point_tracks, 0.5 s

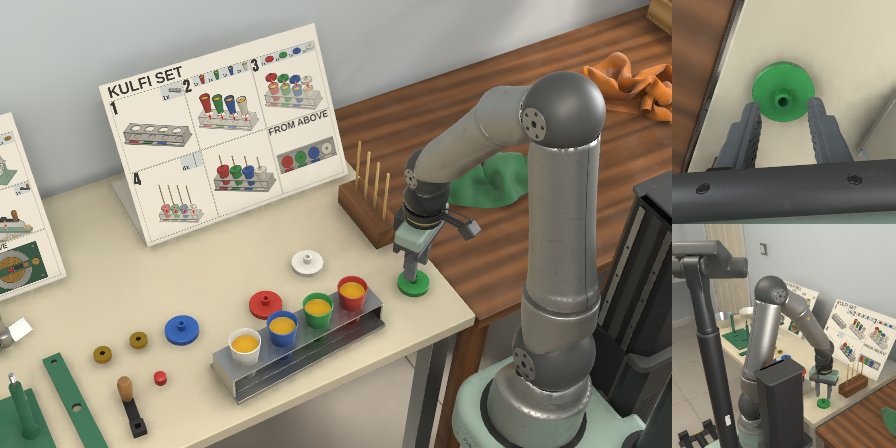R 139 72 1671, -3 69 72, -50 61 -61, 36. Base. Camera 1299, 4 -69 -72
0: (421.8, 216.1, 1.585)
1: (422.2, 254.4, 1.688)
2: (407.7, 274.8, 1.654)
base: (0.000, 0.000, 0.000)

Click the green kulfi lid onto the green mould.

0: (420.6, 225.4, 1.602)
1: (421.0, 262.8, 1.705)
2: (406.6, 283.1, 1.671)
